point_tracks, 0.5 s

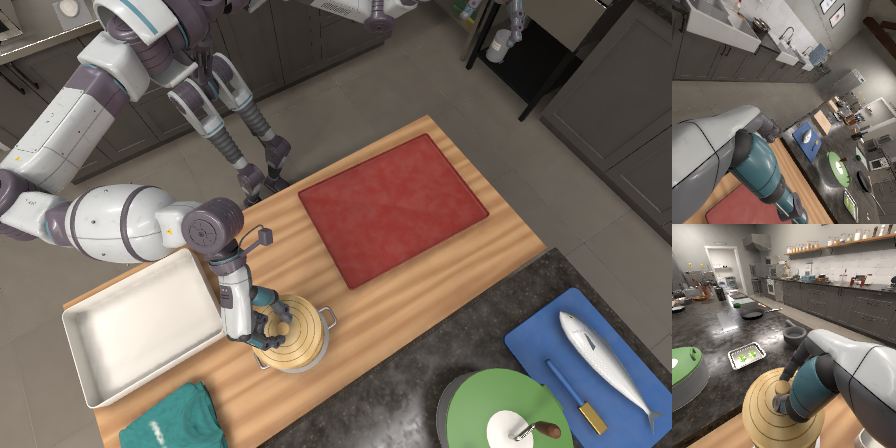R -113 212 674, 53 50 69, -30 87 -40, 11, tips 23 35 153, 25 77 155, 9 56 79. L 380 -487 814, -28 96 -5, -94 -29 -20, 119, tips 21 14 152, 30 -130 154, 6 -130 154. Base. Camera 996, 0 -38 -92
0: (235.8, 308.5, 0.592)
1: (282.1, 320.1, 0.680)
2: (276.6, 335.1, 0.668)
3: (0.023, 0.035, 0.153)
4: (0.025, 0.077, 0.155)
5: (0.009, 0.056, 0.079)
10: (502.9, -21.1, 0.821)
11: (466.0, 12.2, 0.800)
12: (513.9, 35.3, 0.828)
13: (0.021, 0.014, 0.152)
14: (0.030, -0.130, 0.154)
15: (0.006, -0.130, 0.154)
base: (0.000, 0.000, 0.000)

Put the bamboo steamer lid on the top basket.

0: (243.9, 312.4, 0.630)
1: (285.4, 325.2, 0.717)
2: (282.0, 334.5, 0.709)
3: (0.025, 0.053, 0.148)
4: (0.026, 0.060, 0.149)
10: (502.8, -20.9, 0.821)
11: (465.9, 12.4, 0.800)
12: (513.9, 35.5, 0.828)
13: (0.021, 0.013, 0.152)
